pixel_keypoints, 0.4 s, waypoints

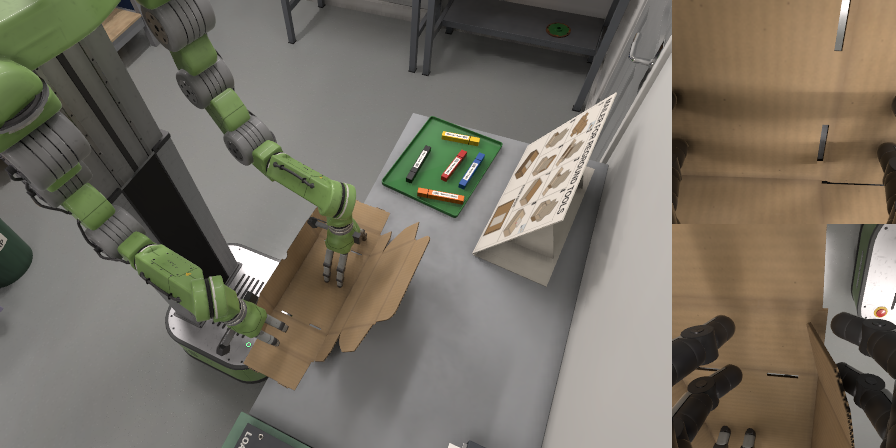R -166 248 1124, 31 42 85, -86 -27 44, 59, tips 18 -38 147, 18 37 147, -18 39 146, -18 -37 147. L 26 87 1248, 10 56 83, 44 -77 47, 126, tips 18 75 146, 18 -75 146, -18 -74 146, -18 74 146. Base. Camera 1900, -9 -55 -83

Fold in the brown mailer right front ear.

R430615494465645496440629494t500500500i500500500m500498500r500500500 L505514509519519507497582510t499491503i500508503m500505502r500495501 B500500500
